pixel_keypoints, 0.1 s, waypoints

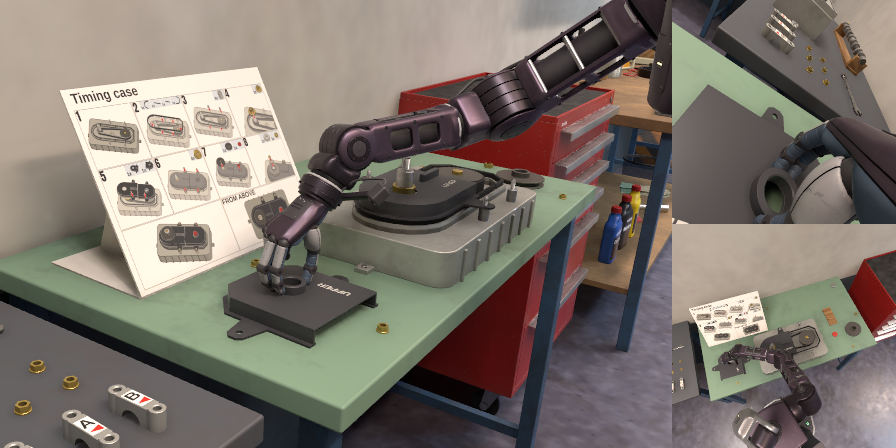R -61 79 1027, -7 94 33, -75 17 -64, 36, tips 13 15 104, 20 63 105, 5 64 105, -8 34 54, -18 32 49. Base. Camera 455, 7 -94 -33

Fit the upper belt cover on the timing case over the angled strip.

R459461500467581496443590505t501515497i500491499m500493498r500500496l500500496 B500501500
